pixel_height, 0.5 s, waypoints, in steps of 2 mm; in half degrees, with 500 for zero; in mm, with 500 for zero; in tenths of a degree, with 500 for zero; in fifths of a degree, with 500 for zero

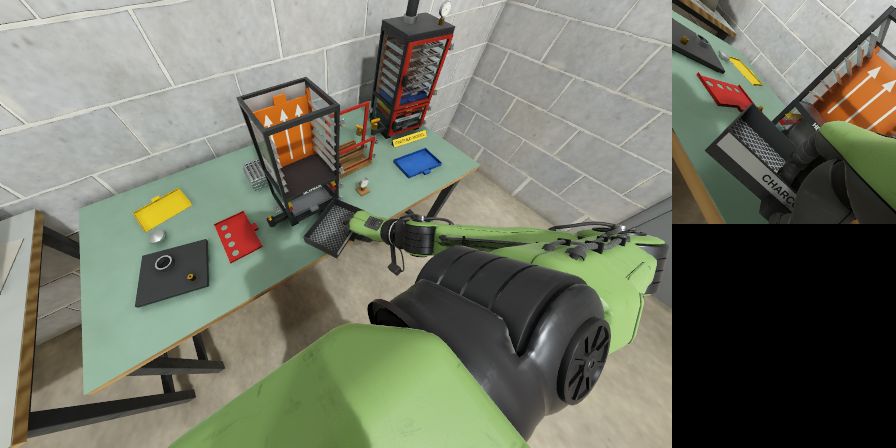R 55 579 337, -18 94 29, -82 -31 49, 14, tips 13 34 123, 23 62 126, 6 63 126, -10 38 59. Base. Head -33 57. Camera 1410, 0 84 54, 100 0 0

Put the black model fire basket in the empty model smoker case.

R346236405508530499486t503516494i498490497m500490496r500500499 E499497
